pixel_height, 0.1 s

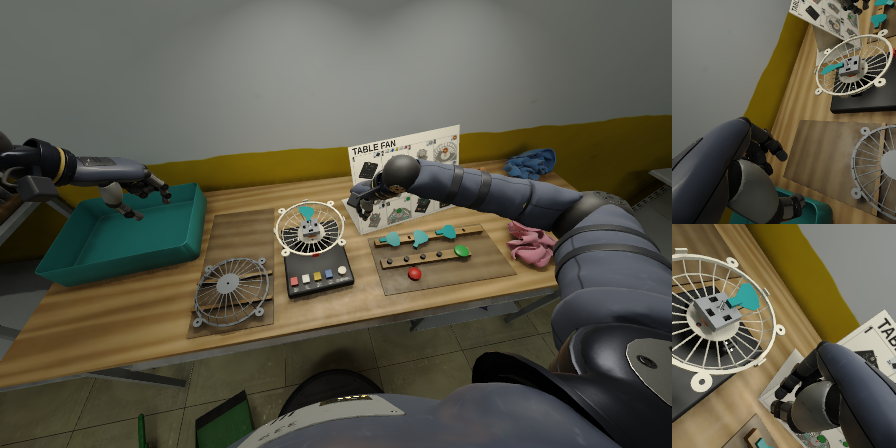R 77 478 427, 9 100 -3, -53 8 84, 0, tips 15 39 125, 16 55 126, 6 43 74, -10 40 64, -21 39 59. L -392 343 331, -7 100 5, -58 0 -82, 26, tips 15 -19 124, 15 -76 125, 6 -44 74, -10 -40 66, -21 -39 60. Camera 647, 0 77 64, 100 0 0

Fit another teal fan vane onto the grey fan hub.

R382218158497485495500t500499500i500500500m500500500r500500502l500500501 L150205305500500500501t500500500i500500500m500500500r500500500l500500500
